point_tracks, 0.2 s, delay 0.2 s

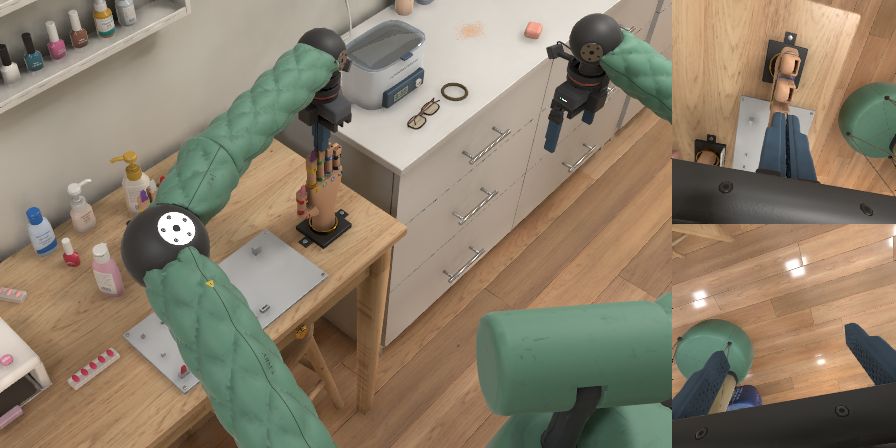R 448 -178 1590, -1 68 74, 73 -50 47, 110. L -28 -155 1588, -1 67 74, 73 52 -45, 1. Base. Camera 1313, 1 -68 -74
0: (583.0, 79.6, 1.501)
1: (547.9, 145.4, 1.559)
2: (588.5, 115.2, 1.620)
10: (320.2, 92.7, 1.499)
11: (324.1, 144.6, 1.583)
12: (316.2, 139.4, 1.593)
base: (0.000, 0.000, 0.000)

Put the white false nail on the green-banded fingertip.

0: (582.9, 79.6, 1.502)
1: (547.9, 145.4, 1.560)
2: (588.5, 115.2, 1.620)
10: (319.8, 93.0, 1.499)
11: (326.9, 147.0, 1.580)
12: (312.7, 137.6, 1.597)
